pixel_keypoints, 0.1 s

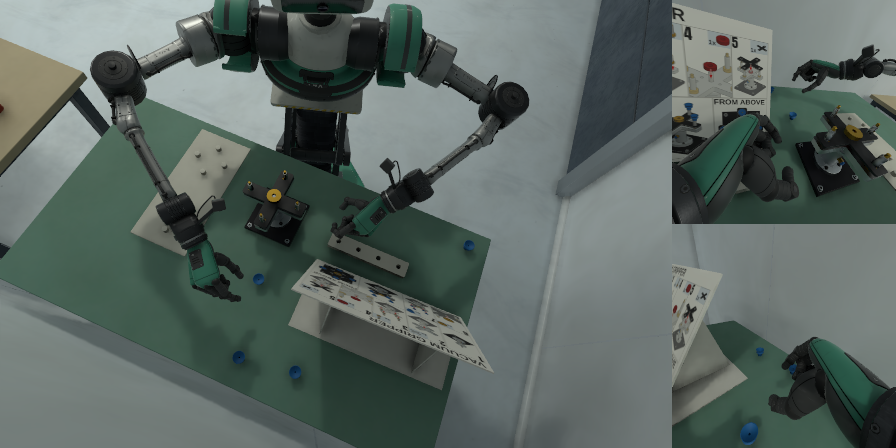R -229 145 871, 49 53 69, 6 77 -63, 28, tips 15 17 124, 15 76 125, 6 43 75, -10 40 66, -21 39 60. L -1 -20 958, -76 -5 65, 38 -85 37, 24, tips 16 -20 107, 17 -74 107, 7 -44 74, -9 -40 66, -21 -39 59. Base. Camera 1004, 8 -37 -92

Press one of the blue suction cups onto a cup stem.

R360573512401596506394627501t500499500i500500500m500500500r500500500l500500500 L537490499t501501500m500500500r500500499l500500500 B500500500
